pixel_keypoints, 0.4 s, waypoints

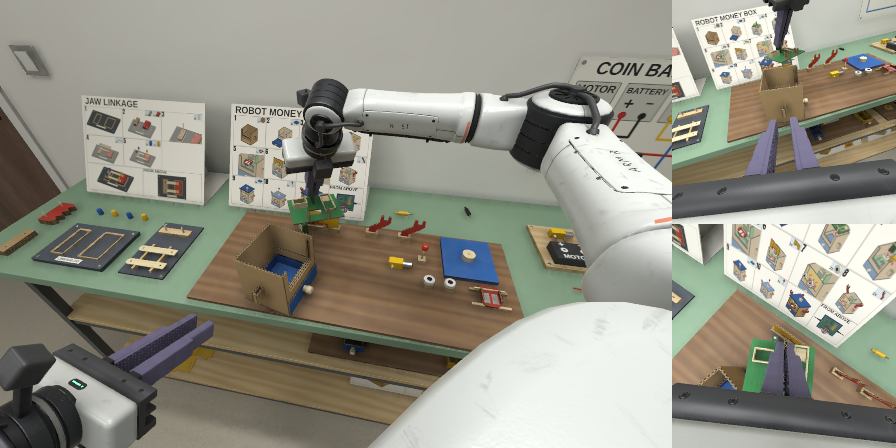R -55 -79 681, -16 37 92, 96 -16 23, 3. L -204 153 435, 34 -17 92, 92 25 -29, 20. Base. Head -39 40. Camera 557, 0 -77 -64

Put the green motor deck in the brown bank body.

R459409411441463404448459410 L276735500 B500500500
